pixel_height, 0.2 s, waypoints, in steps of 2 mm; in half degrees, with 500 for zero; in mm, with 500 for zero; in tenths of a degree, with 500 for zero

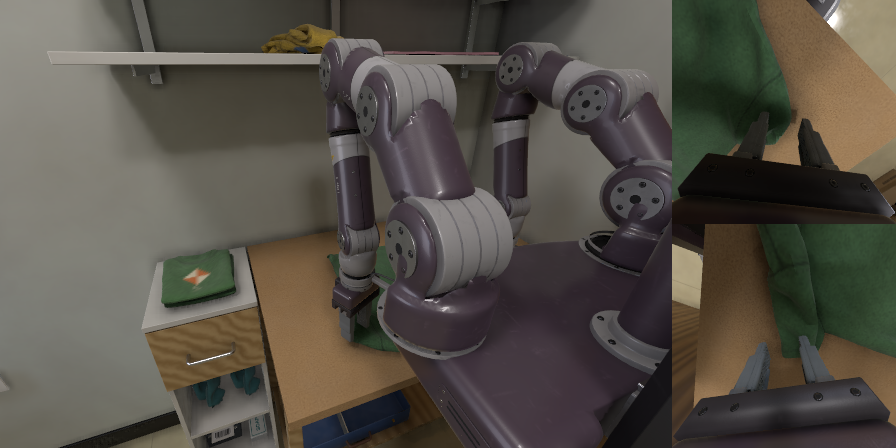R 386 502 629, 0 100 -1, -79 1 62, 42. L 41 503 492, 0 100 1, -68 1 -73, 43. Base. Camera 1322, 0 46 89, 100 0 0

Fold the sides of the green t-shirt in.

R486288405500501500500 L354331402500502501500 B500500500
